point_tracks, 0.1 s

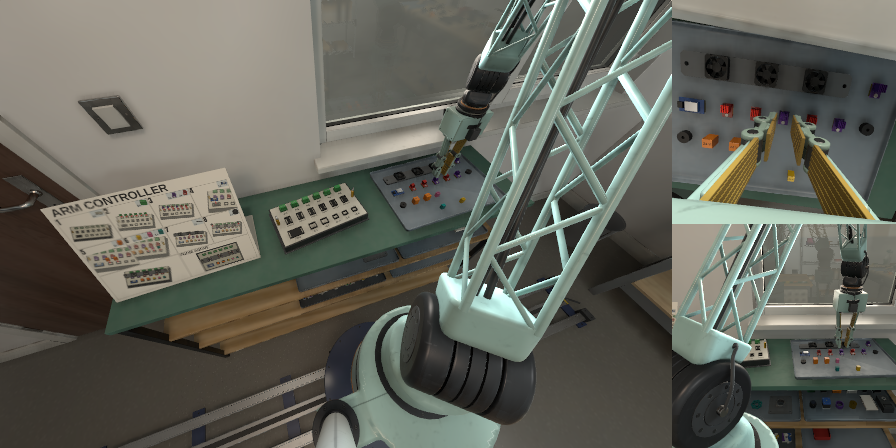R 418 -215 891, 0 58 82, 94 -28 20, 26. Base. Camera 1495, 0 -58 -82
0: (452.9, 142.5, 0.793)
1: (435.1, 170.2, 0.886)
2: (444.8, 167.5, 0.896)
base: (0.000, 0.000, 0.000)

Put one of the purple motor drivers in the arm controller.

0: (452.3, 143.6, 0.797)
1: (434.7, 171.1, 0.890)
2: (444.3, 168.4, 0.899)
